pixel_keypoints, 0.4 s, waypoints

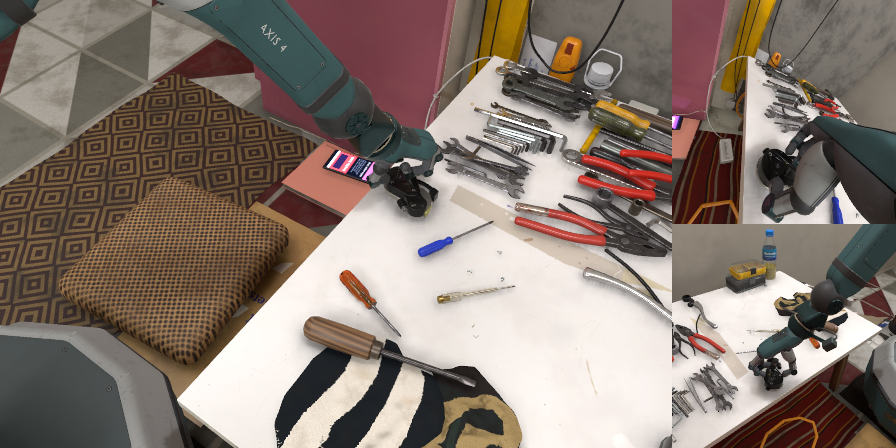R 101 -68 919, -4 54 84, 95 -25 21, 24, tips 16 19 107, 16 73 108, 6 43 74. Camera 1086, 0 -64 -76

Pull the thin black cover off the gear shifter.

R580350486559441483580431483t500503499i501494500m500500500
